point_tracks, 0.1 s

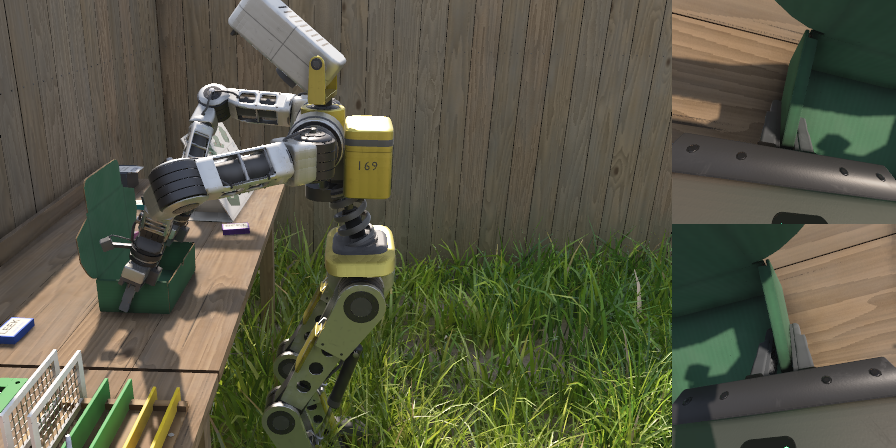R -465 90 1655, -44 84 32, 5 -33 94, 16. L -475 181 1447, -42 85 33, 4 -35 94, 9. Base. Camera 1483, 2 -94 -35
0: (172.6, 218.7, 1.617)
1: (153.6, 260.3, 1.638)
2: (157.9, 255.0, 1.672)
10: (142.1, 259.1, 1.407)
11: (127.6, 299.9, 1.460)
12: (123.1, 305.8, 1.433)
base: (0.000, 0.000, 0.000)

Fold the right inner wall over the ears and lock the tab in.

0: (171.6, 217.1, 1.616)
1: (153.6, 258.0, 1.642)
2: (156.9, 253.8, 1.668)
10: (143.8, 262.7, 1.410)
11: (127.3, 303.7, 1.459)
12: (124.2, 307.8, 1.440)
